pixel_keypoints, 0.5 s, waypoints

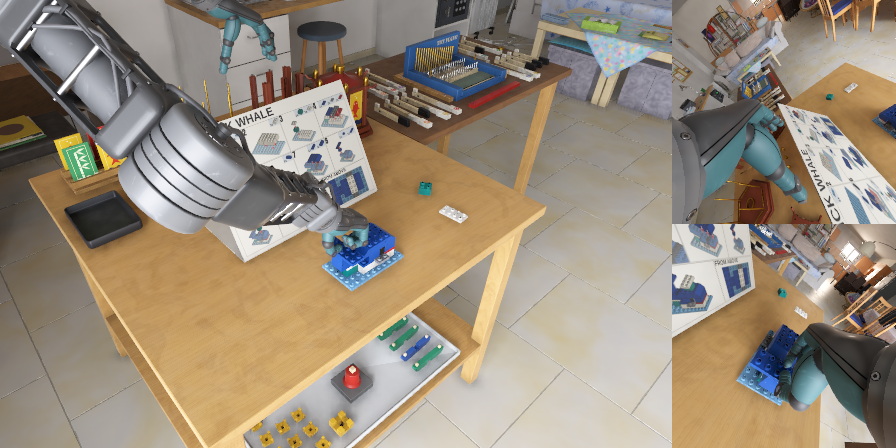R 16 57 1009, 1 77 64, 74 -44 51, 1, tips 18 36 103, 19 59 105, 6 44 74, -10 41 66. L -182 -337 1011, 0 78 62, -76 40 -51, 96, tips 15 12 123, 21 -106 124, 4 -106 125, -13 -107 122. Base. Camera 747, 0 -78 -62

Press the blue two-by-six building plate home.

R507459490502534488511526491t500499503i500500502m500499499r500500500 L404164500387266500434247500 B500500500
